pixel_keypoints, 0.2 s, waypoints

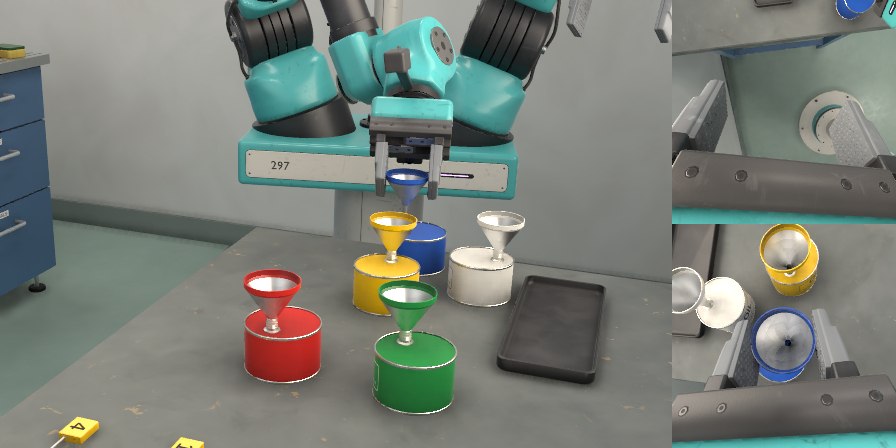R 81 -49 1020, -11 85 -52, -99 -6 10, 48. L 337 -238 1063, -28 95 -11, -82 -18 55, 94. Camera 382, 3 -95 -32

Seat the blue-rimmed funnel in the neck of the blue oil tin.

R575327503594451504544446503 L804103500
